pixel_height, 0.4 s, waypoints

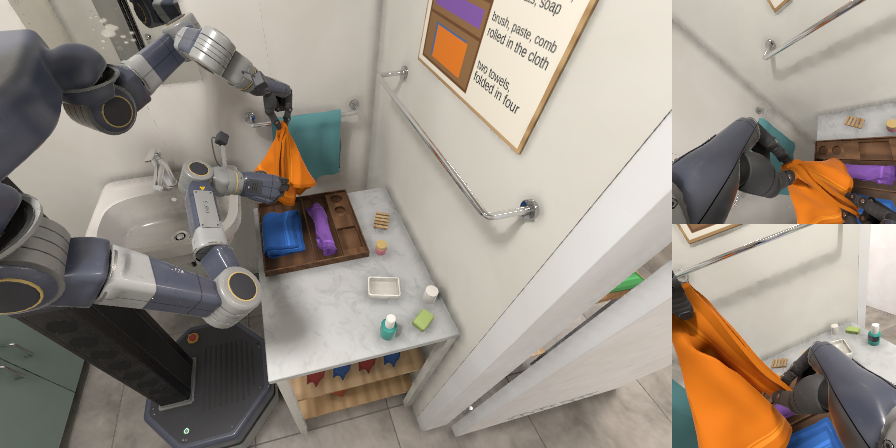R -156 577 691, 30 58 76, 93 0 -37, 0, tips 15 38 126, 16 56 127, 7 43 70, -10 40 62, -21 39 55. L -140 428 742, 5 100 5, -70 7 -71, 0, tips 13 -35 125, 18 -53 126, 7 -45 63, -10 -43 56, -22 -42 51. Base. Camera 850, -1 74 67, 100 1 0

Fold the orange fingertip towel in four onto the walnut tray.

R282179275497496500500t501517494i503483494m500500495r500501495l500501497 L282121421497503500500t503488496i501512495m500500500r500500500l501500501 B500500500
